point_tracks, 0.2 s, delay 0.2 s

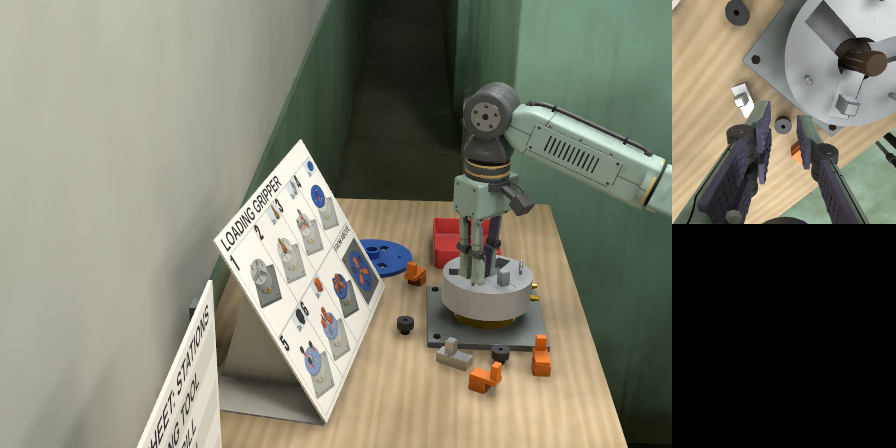R 219 64 1477, -1 92 40, 80 -23 55, 23. Base. Camera 1656, 0 -92 -40
0: (485.0, 191.8, 1.429)
1: (469.3, 269.1, 1.465)
2: (489.5, 261.9, 1.489)
base: (0.000, 0.000, 0.000)

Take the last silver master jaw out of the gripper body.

0: (509.5, 183.5, 1.472)
1: (492.3, 257.7, 1.512)
2: (515.1, 252.6, 1.529)
